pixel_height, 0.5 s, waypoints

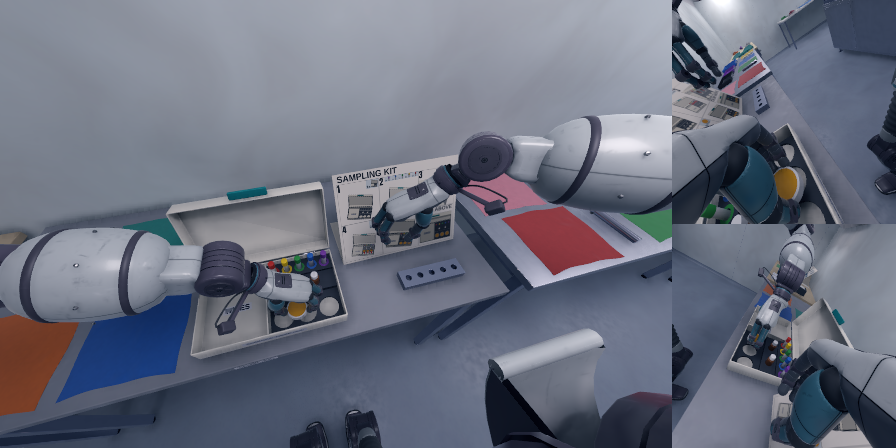R 158 459 343, 1 100 0, -100 1 1, 34, tips 21 31 153, 30 85 155, 5 85 155. L -104 604 214, -2 100 -1, -97 -2 -25, 48, tips 22 -23 153, 30 -91 155, 6 -92 155. Base. Head -14 50. Camera 673, 0 77 64, 100 0 0

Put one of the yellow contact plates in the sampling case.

R397236214500500500499t500500500i500500500m500500500 L295307066500500500485t500490499i500507499m500504500 B500500500 E500500
